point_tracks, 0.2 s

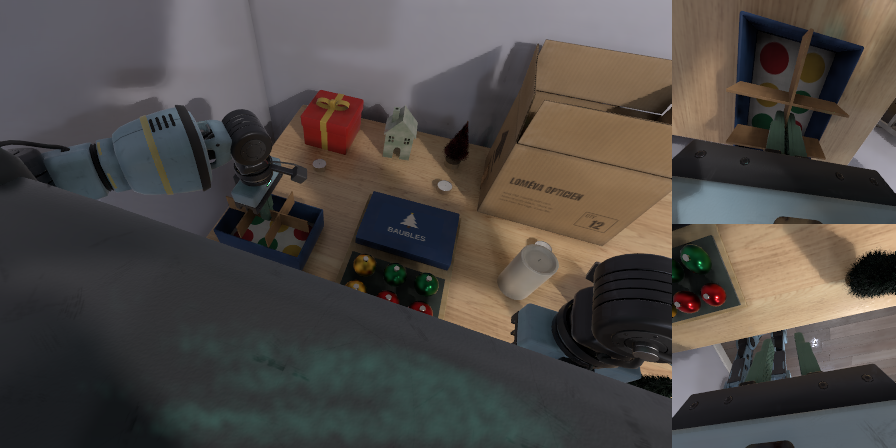R 267 193 453, 0 58 81, 94 28 -21, 30. L -150 -24 718, 0 57 82, -35 77 -54, 2. Base. Head 21 55. Camera 1430, 0 -58 -81
0: (580.9, 336.9, 0.356)
1: (509.4, 356.6, 0.458)
2: (547.9, 370.1, 0.448)
10: (255.4, 173.6, 0.620)
11: (263.8, 215.8, 0.712)
12: (268.6, 208.2, 0.724)
base: (0.000, 0.000, 0.000)
head: (0.361, 0.951)

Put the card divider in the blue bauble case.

0: (580.5, 336.8, 0.356)
1: (509.2, 356.5, 0.459)
2: (547.6, 370.1, 0.448)
10: (255.7, 176.5, 0.625)
11: (264.2, 218.2, 0.717)
12: (269.1, 210.4, 0.729)
head: (0.361, 0.952)
